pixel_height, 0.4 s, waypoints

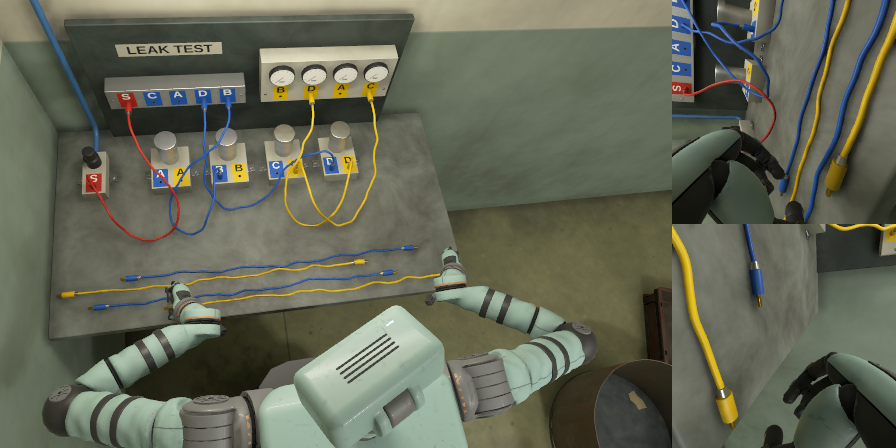R 519 1283 483, 62 77 12, -20 1 98, 15, tips 14 20 90, 14 58 92, 5 36 62. L -234 1284 345, -55 83 -9, 16 0 -99, 15, tips 14 -20 91, 14 -58 91, 6 -37 63. Base. Camera 1340, 13 90 41, 99 -14 0

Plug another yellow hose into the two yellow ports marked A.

R456266053500500500501t500499501i500500500m500500500 L169305052500500500501t500500500i500500500m500500500 B500500500
